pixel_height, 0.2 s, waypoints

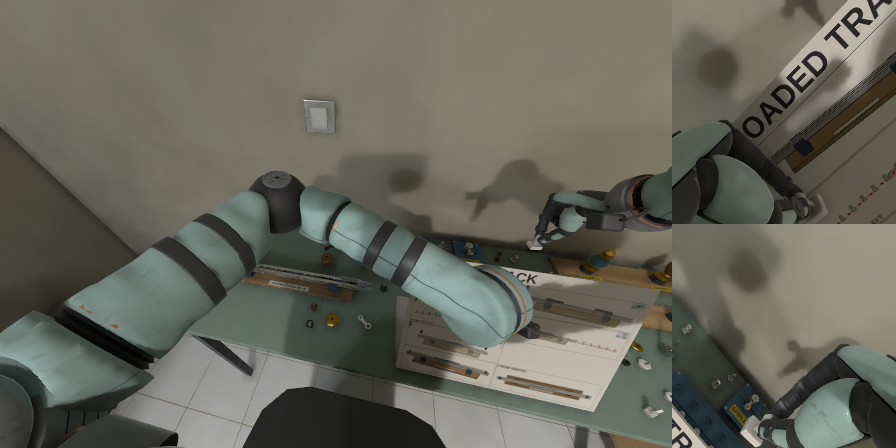R 348 292 253, 0 100 0, 10 0 99, 0, tips 14 34 104, 14 44 106, 6 37 53. L 185 422 208, 0 100 0, -13 0 -99, 0, tips 13 -32 104, 14 -43 105, 6 -38 52. Base. Head 11 41. Camera 645, -1 71 70, 100 2 0

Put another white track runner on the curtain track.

R543235353t502509497i502492498m500500500 L432296223t501493498i501507498m500500500 B501565499 E500500
